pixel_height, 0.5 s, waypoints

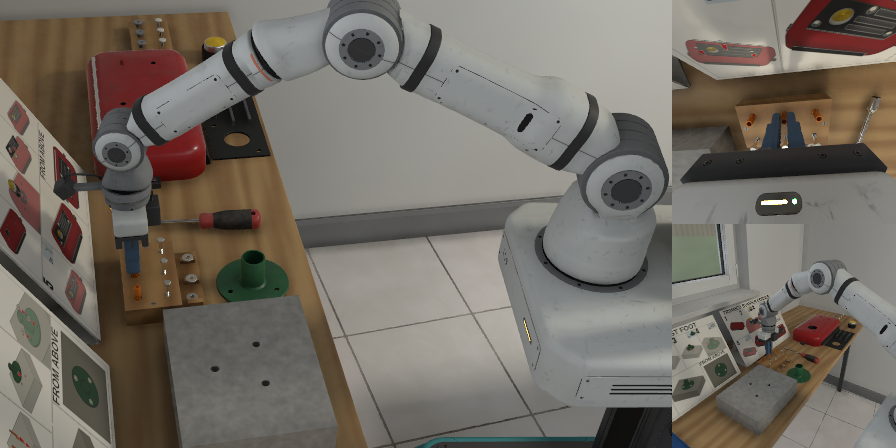R -235 1004 1127, 1 100 0, -23 0 97, 9. Base. Camera 1065, 5 63 78, 100 -7 0

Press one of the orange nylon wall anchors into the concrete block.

R136233130500500500491 B500500500
